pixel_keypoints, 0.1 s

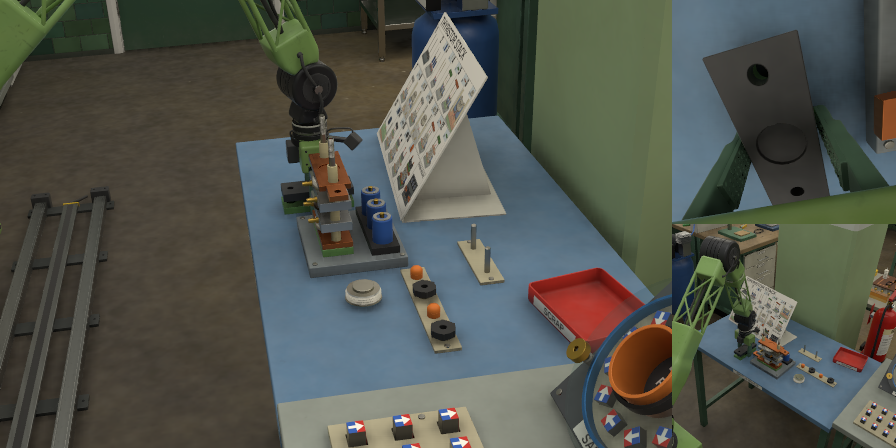R -40 -39 1784, 5 89 46, 15 45 -88, 60. Base. Camera 793, -5 -89 -46

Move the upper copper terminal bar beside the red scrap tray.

R474371497474444499481474495 B500500500
